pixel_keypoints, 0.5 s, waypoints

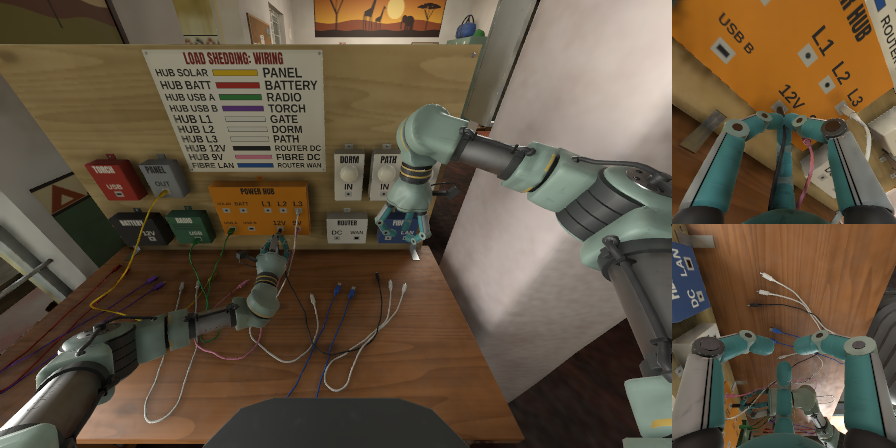R 159 28 542, 0 81 59, -50 51 -70, 26, tips 0 -21 133, 18 10 133, -18 10 133. L -190 45 736, 1 -70 71, 18 -70 -69, 1, tips 0 9 144, 7 -4 144, -7 -4 144. Base. Head 0 36. Camera 610, 0 -81 -59

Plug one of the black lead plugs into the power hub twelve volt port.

R574450502567507506560524497t500501500i500500499m500500500 L435561512443515516443518506t500489493i485509489m515509489 B500500500
